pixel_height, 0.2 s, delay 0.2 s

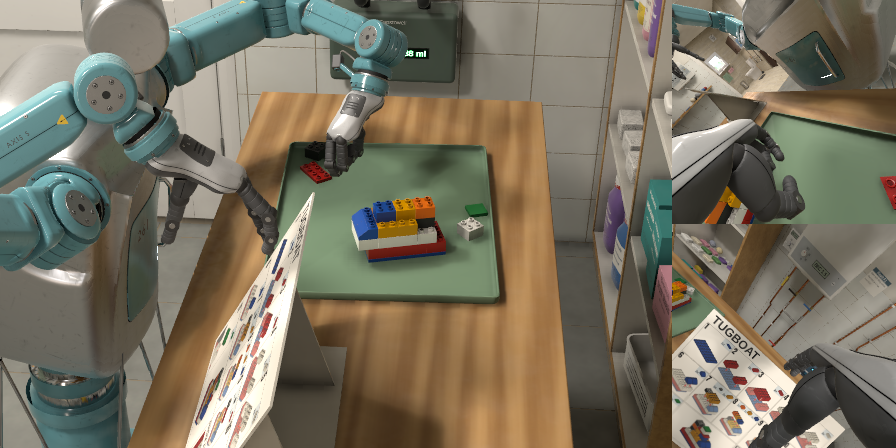R -147 716 1084, 0 100 0, 100 0 -9, 96, tips 15 -12 123, 21 106 124, 4 106 125. L 3 958 1649, 0 100 -1, 47 0 88, 15, tips 18 -26 106, 17 -68 108, 6 -43 74. Base. Camera 1036, -1 54 84, 100 1 0

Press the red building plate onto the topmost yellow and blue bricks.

R217236320 L328160063501534500501t500500500i500501500m500500500 B500500500
